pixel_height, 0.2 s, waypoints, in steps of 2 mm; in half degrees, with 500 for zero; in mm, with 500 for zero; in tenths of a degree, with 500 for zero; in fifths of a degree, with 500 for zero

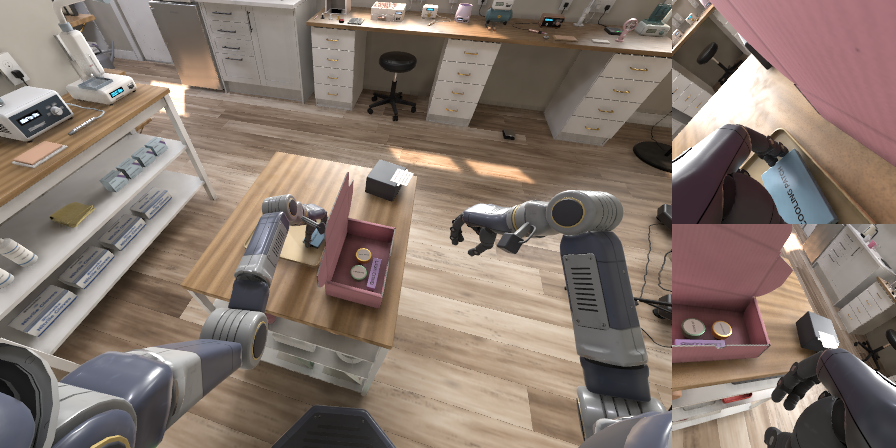R 294 507 362, 0 100 0, -52 0 86, 24, tips 15 27 124, 24 66 126, 6 67 125, -10 40 66, -21 39 60. L -63 689 540, 0 100 0, -52 0 -85, 82, tips 16 3 125, 24 -96 127, 6 -92 125, -10 -40 62, -21 -39 56. Base. Head 4 50. Camera 1510, 0 77 64, 100 0 0

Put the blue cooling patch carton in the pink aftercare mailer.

R465244502500500500501t500500500i500500500m500500500r500500499l500500500 L315232411500500500485t500491501i500501500m500511499r500500497l500500498 B500500500 E499500
